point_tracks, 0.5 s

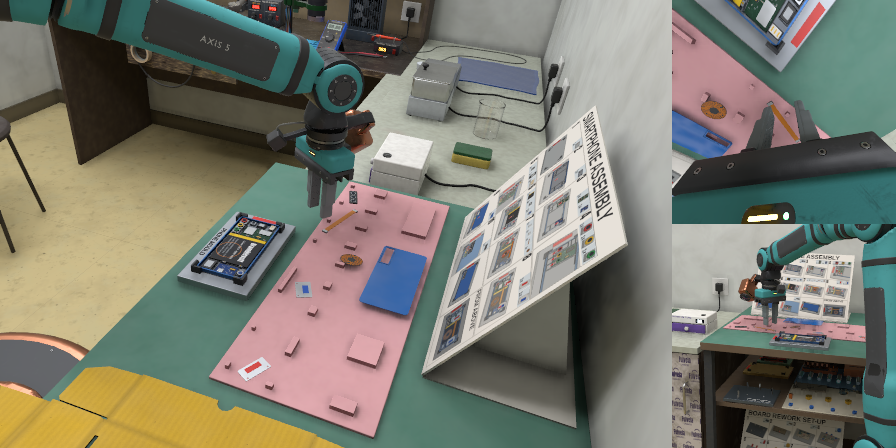R -29 -33 905, -9 83 54, -57 -49 66, 30. Camera 523, 9 -83 -55
0: (324.1, 142.0, 0.840)
1: (326.7, 211.0, 0.889)
2: (311.2, 197.8, 0.922)

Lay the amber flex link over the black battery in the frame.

0: (348.3, 139.6, 0.857)
1: (352.8, 205.9, 0.911)
2: (330.5, 195.8, 0.934)
